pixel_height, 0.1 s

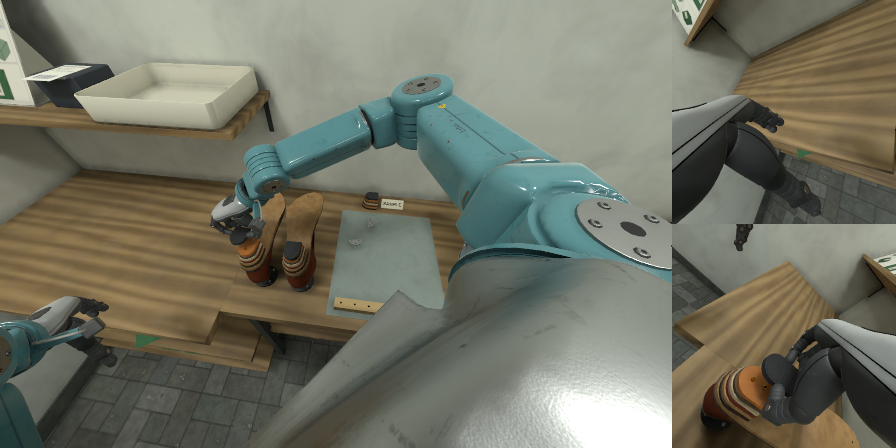R -230 432 334, -2 100 1, -99 -2 16, 20, tips 17 22 107, 17 70 108, 6 45 63. L -426 440 117, 0 100 0, 67 0 -74, 96, tips 15 12 123, 21 -106 124, 4 -106 125. Base. Head -42 49. Camera 627, 0 76 65, 100 0 0

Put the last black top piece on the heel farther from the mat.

R243237191500500500484t501509497i502490496m500500500 L102332187 B500500500 E501500
